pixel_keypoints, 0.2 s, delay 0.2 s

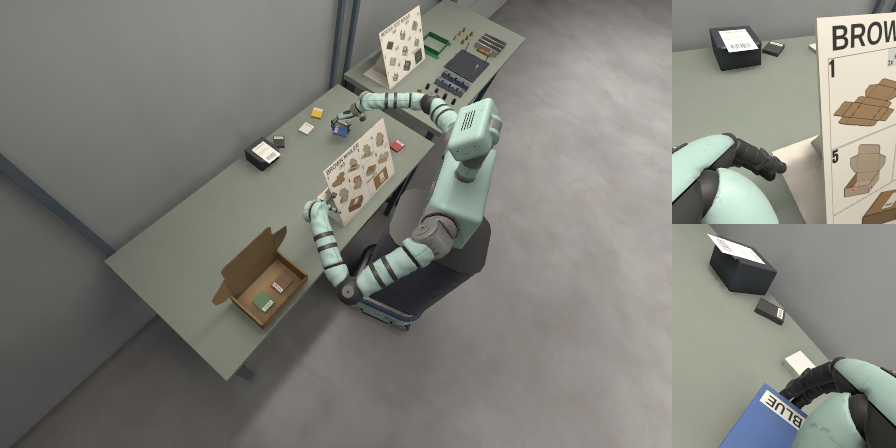R 23 -477 1630, -16 65 74, -97 -25 1, 65, tips 12 0 105, 18 78 106, 4 78 105. L -23 -68 1297, 61 13 78, 69 41 -60, 81, tips 13 10 103, 17 -85 106, 3 -89 106. Base. Camera 2045, 11 -48 -87

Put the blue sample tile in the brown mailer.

R502296472503336471491326477t500514501i500491501m500495500 L473465500t500501500i500497499m500500500 B500500500
